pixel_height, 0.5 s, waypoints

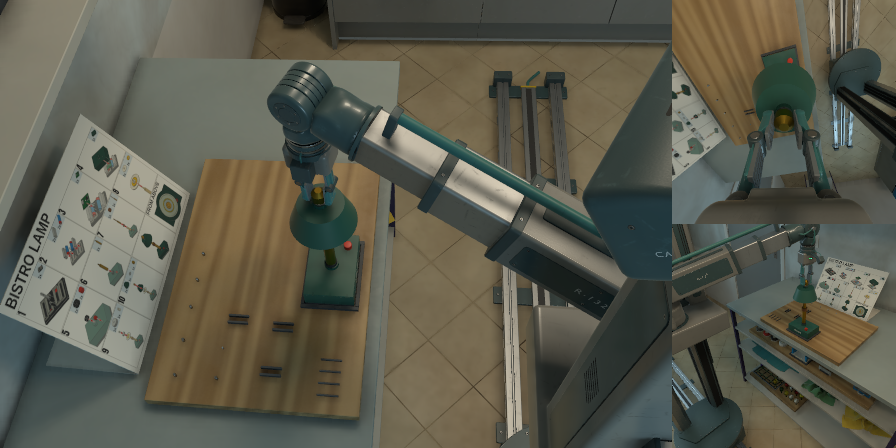R -103 902 626, 0 100 0, 95 0 -31, 25. Base. Camera 1218, -7 85 53, 100 8 0

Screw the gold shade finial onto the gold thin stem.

R318192316500648500490 B499500500
